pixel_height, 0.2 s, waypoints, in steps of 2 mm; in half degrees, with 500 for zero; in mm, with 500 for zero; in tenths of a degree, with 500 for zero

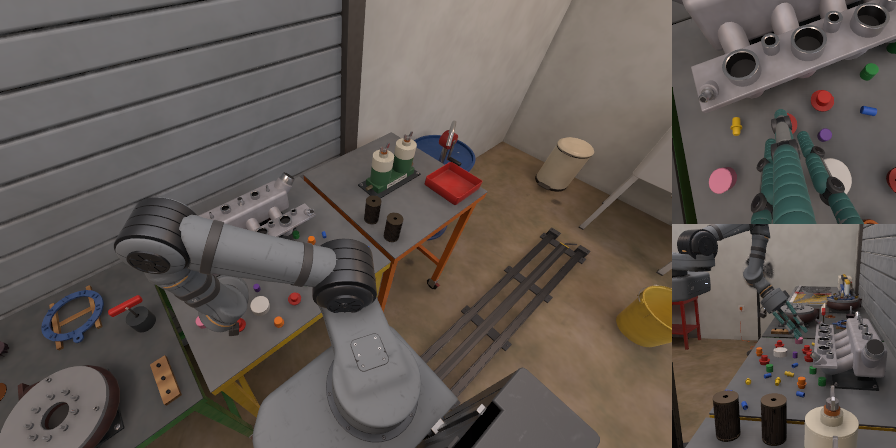R -314 792 442, -29 75 60, 58 -36 73, 34. Base. Camera 1715, 0 76 65, 100 0 0

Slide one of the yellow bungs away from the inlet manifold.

R215291457511505507500
